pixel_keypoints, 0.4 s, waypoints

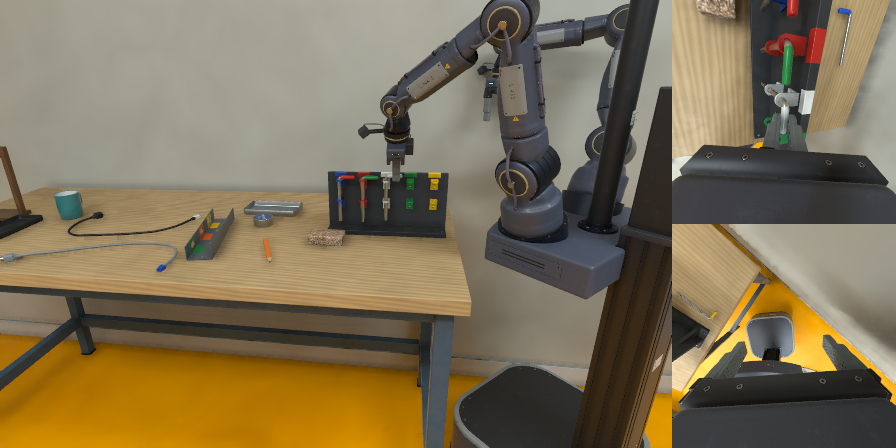R 546 -365 1415, 3 93 36, 82 -23 52, 110. L 171 -139 1190, 9 73 68, 15 -68 71, 10. Base. Camera 1335, -3 -93 -36

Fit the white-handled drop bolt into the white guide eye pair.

R664281500648340500672335500 L559374501559422504559435498 B500500500
